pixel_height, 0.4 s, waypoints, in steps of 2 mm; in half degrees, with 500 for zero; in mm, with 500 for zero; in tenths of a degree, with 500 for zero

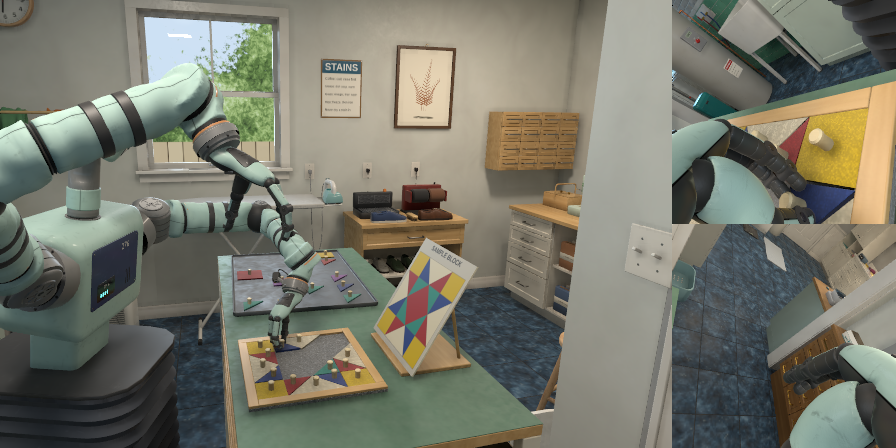R -109 160 653, 0 100 0, 91 0 -42, 81, tips 13 -10 103, 18 89 104, 3 90 105. L -124 530 1034, 2 100 -6, 39 5 92, 14, tips 13 -26 104, 20 -51 106, 6 -55 105. Base. Camera 1447, 0 23 97, 100 -1 0

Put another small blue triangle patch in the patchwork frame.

R257226643500500500500t500500500 L280339459500500500521t500512500i500489500m500492500 B500500500
